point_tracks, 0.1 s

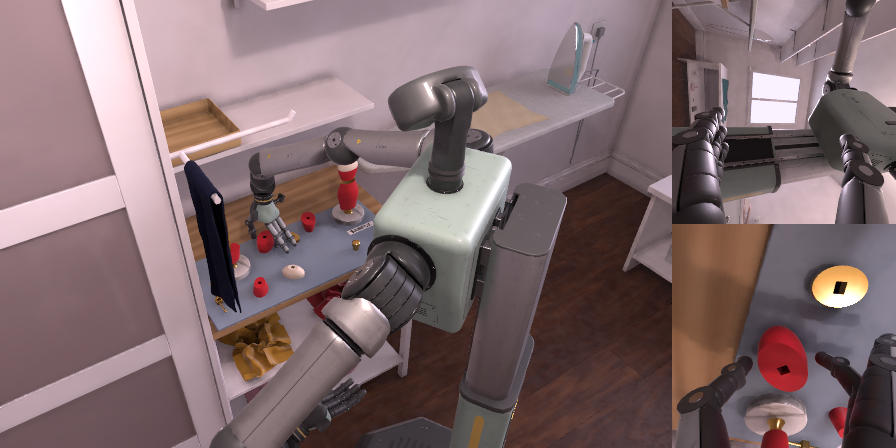R -228 49 1875, -4 83 56, 86 31 -40, 72, tips 0 -46 145, 23 100 131, 0 44 146, -23 103 129. L 23 354 1362, 69 -65 30, -30 -64 -71, 126, tips 0 76 145, 23 -74 147, 0 -74 147, -23 -74 147. Base. Camera 2004, -2 -77 -63
0: (262.7, 206.8, 1.808)
1: (252.5, 233.6, 1.894)
2: (275.7, 242.8, 1.857)
3: (0.000, -0.046, 0.145)
4: (0.023, 0.100, 0.131)
5: (0.000, 0.044, 0.146)
6: (-0.023, 0.103, 0.129)
10: (308.4, 413.3, 1.327)
11: (335.4, 359.8, 1.311)
12: (353.5, 388.4, 1.414)
13: (0.000, 0.076, 0.145)
14: (0.023, -0.074, 0.147)
15: (0.000, -0.074, 0.147)
16: (-0.023, -0.074, 0.147)
base: (0.000, 0.000, 0.000)

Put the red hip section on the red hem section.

0: (263.1, 206.5, 1.807)
1: (252.8, 233.4, 1.894)
2: (276.1, 242.6, 1.856)
4: (0.023, 0.104, 0.128)
10: (308.4, 413.2, 1.327)
11: (335.6, 359.8, 1.311)
12: (353.5, 388.4, 1.414)
